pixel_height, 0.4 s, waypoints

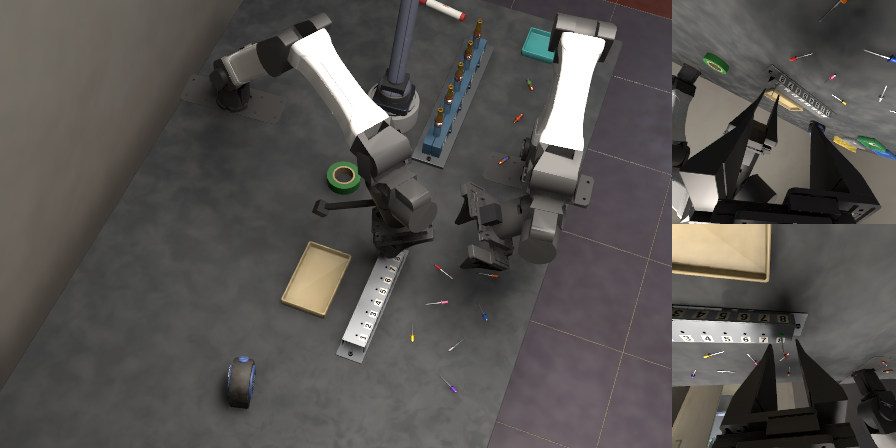R 140 1604 1053, 34 94 -1, 5 -1 100, 30. L 259 1542 1020, -77 63 9, 8 23 -97, 75. Camera 1656, 2 83 56, 100 -3 0

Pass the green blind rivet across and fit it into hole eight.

R381230098499500500515 L464243114501499500500
